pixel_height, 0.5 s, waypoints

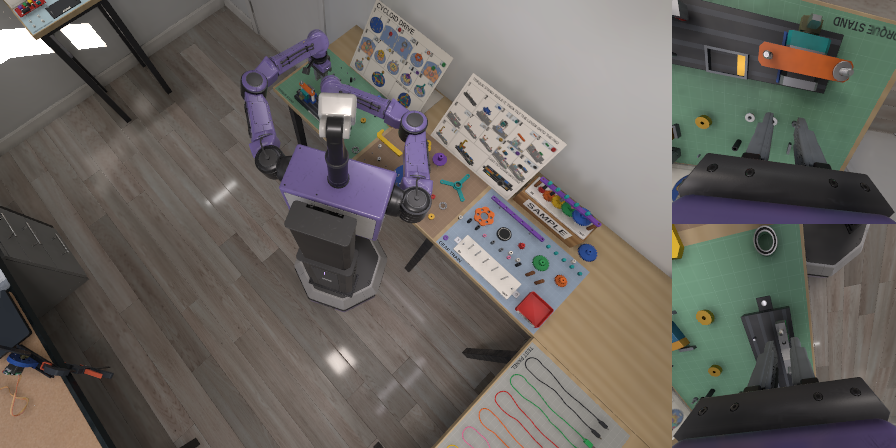R -56 1300 882, 0 100 0, -74 0 -68, 21. L -112 1302 1101, -1 100 -1, -68 0 73, 31. Base. Camera 1374, -3 95 31, 100 4 0

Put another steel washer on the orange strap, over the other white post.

R333120074500501500500 L327082041501500500500 B500500501
